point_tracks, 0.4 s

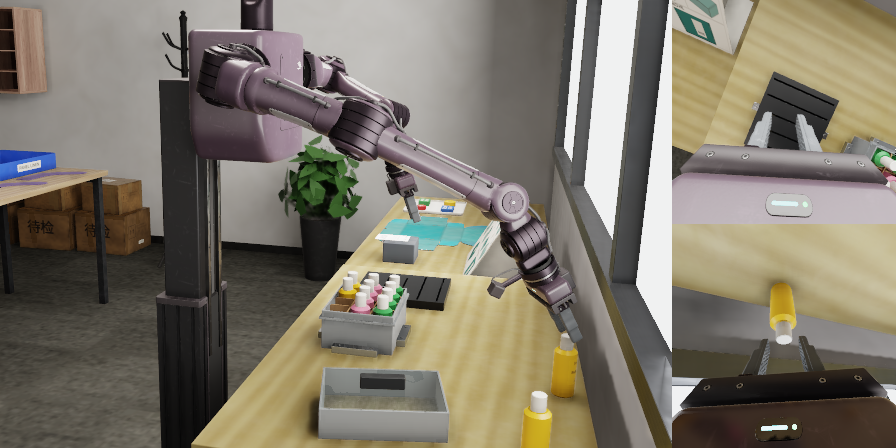R 435 198 1369, 48 83 28, -16 -23 96, 42. L 211 -22 1957, 32 92 23, 9 22 -97, 35. Base. Camera 624, 2 -97 -23
0: (541.9, 276.7, 1.335)
1: (575.2, 334.9, 1.339)
2: (559.8, 322.8, 1.398)
10: (400.2, 173.2, 1.929)
11: (415.6, 217.1, 1.931)
12: (411.7, 212.9, 1.984)
base: (0.000, 0.000, 0.000)

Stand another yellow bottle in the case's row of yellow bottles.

0: (541.0, 285.8, 1.340)
1: (571.6, 341.4, 1.354)
2: (561.8, 333.4, 1.392)
10: (400.1, 173.2, 1.929)
11: (415.6, 217.1, 1.931)
12: (411.7, 212.9, 1.984)
